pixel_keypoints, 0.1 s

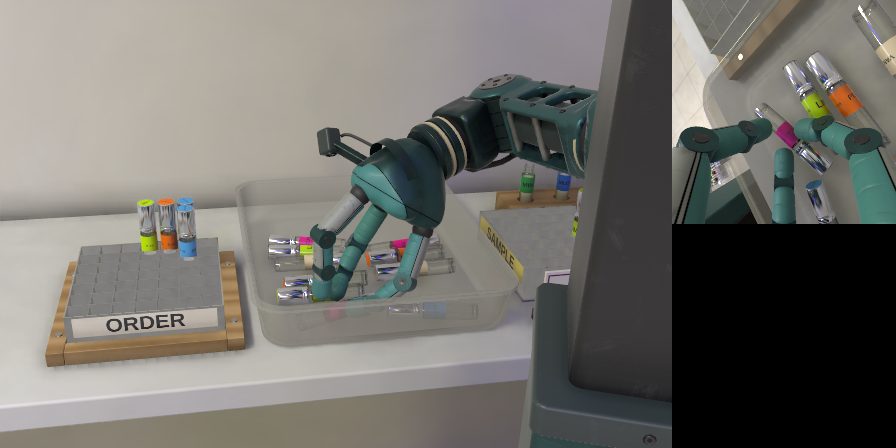R 5 66 779, -50 86 11, 71 33 62, 23, tips 0 -21 152, 17 10 152, -17 10 153. Base. Camera 427, 1 -90 -43

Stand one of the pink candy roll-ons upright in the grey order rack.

R571453508492601507526620510t500499500i502501500m499501500
